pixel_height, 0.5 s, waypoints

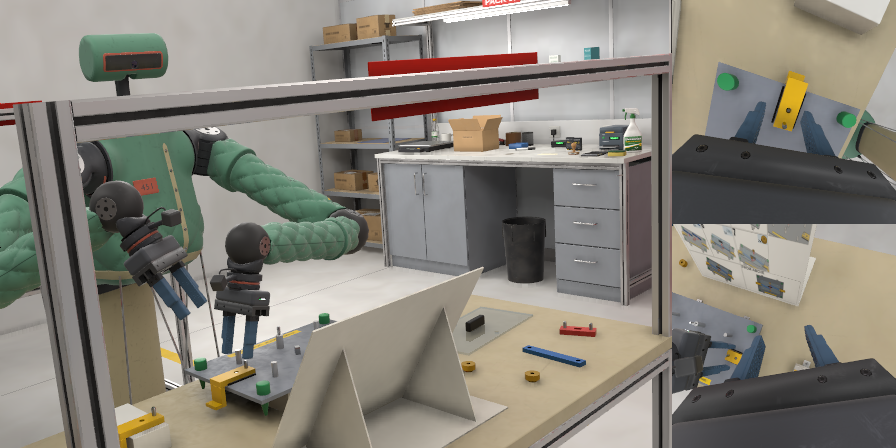R -276 350 1227, 53 84 -14, -26 0 -97, 56. L -234 498 1403, -17 96 -21, -76 1 66, 50. Base. Camera 616, -1 18 98, 100 8 0

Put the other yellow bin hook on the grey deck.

R165327229500571500500 L330318145490447506500 B500500500
